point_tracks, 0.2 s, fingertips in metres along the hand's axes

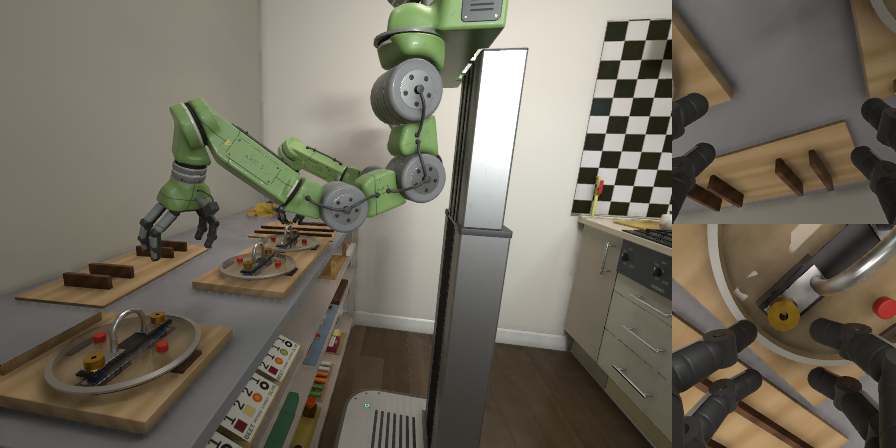R -164 -12 1182, -3 98 22, -79 11 -60, 32, tips 18 -24 147, 18 24 147, -18 24 147, -18 -23 147. L -326 41 667, -31 87 39, -57 16 -81, 96, tips 18 56 146, 18 -56 146, -18 -55 147, -18 56 147. Base. Camera 344, 3 -98 -22
0: (290.6, 187.2, 1.155)
1: (296.7, 219.0, 1.198)
2: (284.3, 220.6, 1.166)
3 thumb: (0.018, -0.024, 0.147)
4 index: (0.018, 0.024, 0.147)
5 middle: (-0.018, 0.024, 0.147)
6 ring: (-0.018, -0.023, 0.147)
10: (185.6, 190.6, 0.620)
11: (149.5, 249.2, 0.621)
12: (203.3, 237.4, 0.714)
13 thumb: (0.018, 0.056, 0.146)
14 index: (0.018, -0.056, 0.146)
15 middle: (-0.018, -0.055, 0.147)
16 ring: (-0.018, 0.056, 0.147)
base: (0.000, 0.000, 0.000)

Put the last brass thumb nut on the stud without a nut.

0: (290.4, 178.5, 1.167)
1: (296.8, 210.4, 1.208)
2: (284.0, 211.5, 1.179)
4 index: (0.018, 0.025, 0.147)
5 middle: (-0.018, 0.023, 0.147)
6 ring: (-0.018, -0.024, 0.147)
10: (185.6, 190.6, 0.620)
11: (149.4, 249.2, 0.621)
12: (203.3, 237.3, 0.714)
15 middle: (-0.018, -0.056, 0.147)
16 ring: (-0.018, 0.055, 0.147)
